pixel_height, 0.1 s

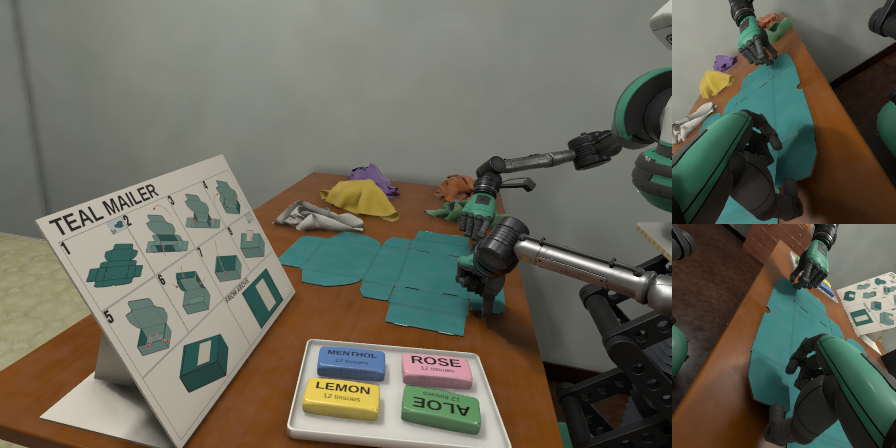R 383 416 1096, -7 99 -15, -40 -17 -90, 25, tips 17 17 110, 17 70 107, 6 43 74, -10 40 66, -21 39 60. L 301 416 795, 2 99 16, -13 16 -98, 24, tips 16 -18 109, 17 -70 108, 6 -44 74, -10 -40 66, -21 -39 60. Base. Camera 434, 2 32 95, 100 -5 0

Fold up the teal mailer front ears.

R480241037499500500485t501510495i500500500m500500500r500500500l501500500 L483291037501500500485t500492496i500500500m500500500r500499500l501500500 B500500500
